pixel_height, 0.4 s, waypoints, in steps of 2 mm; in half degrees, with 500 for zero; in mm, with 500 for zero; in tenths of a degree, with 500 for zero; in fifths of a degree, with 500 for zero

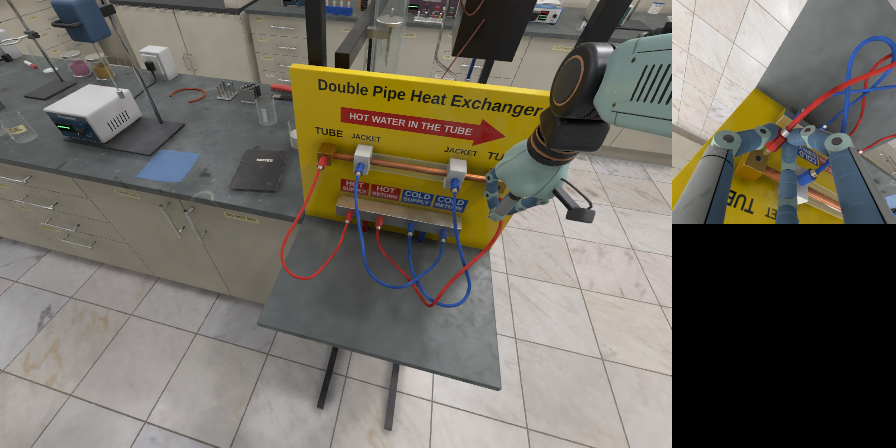R 295 383 375, 5 97 22, -99 1 15, 9, tips 0 -16 146, 8 8 143, -4 10 142. Base. Head 14 49. Camera 1543, 0 75 66, 100 0 0

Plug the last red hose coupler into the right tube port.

R498204580498502501491t500519490i488489491m510487491 B500500500
